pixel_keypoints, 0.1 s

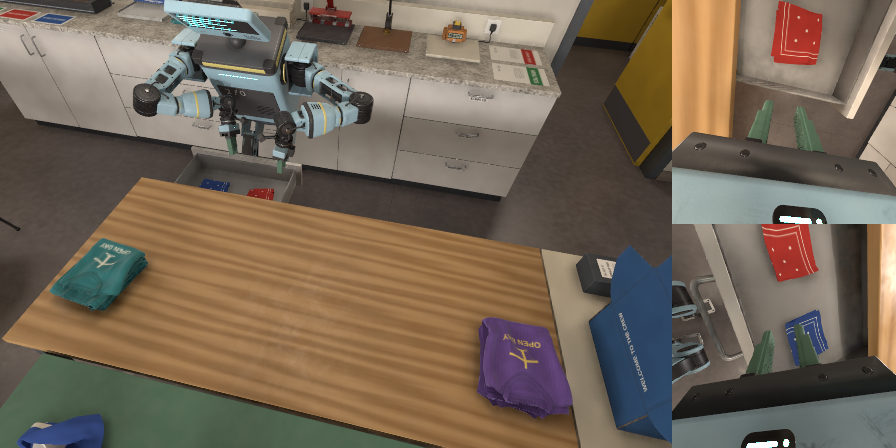R -463 -326 1679, 7 95 32, -17 33 -93, 28. L -220 -229 1502, -17 64 75, 21 -72 66, 30. Base. Camera 1865, 4 -67 -74

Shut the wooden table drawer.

R393350500 L447378500447408500443420500 B448513500
